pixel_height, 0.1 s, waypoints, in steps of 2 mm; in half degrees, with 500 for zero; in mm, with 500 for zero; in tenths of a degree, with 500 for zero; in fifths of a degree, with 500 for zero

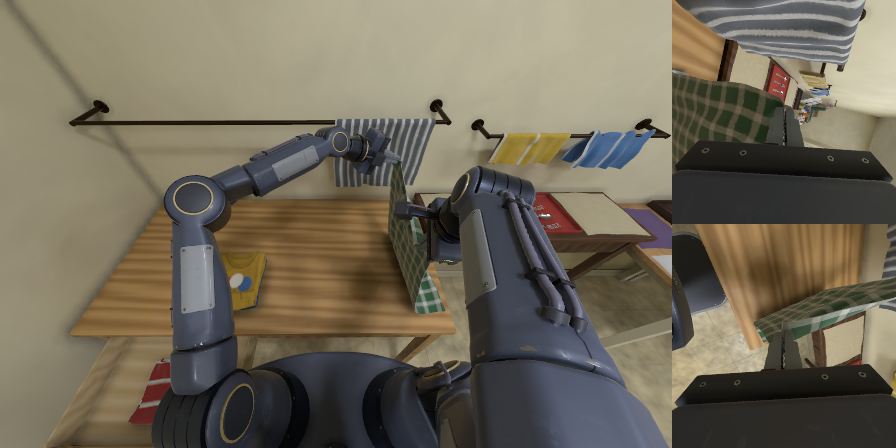R 195 403 289, 0 94 35, 13 -34 93, 2. L 171 371 582, 82 44 38, 40 -90 17, 2. Base. Head 0 49. Camera 1597, 0 75 66, 100 0 0

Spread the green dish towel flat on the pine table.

R412249589500501500498 L384163604500500501498 B499500501 E499500
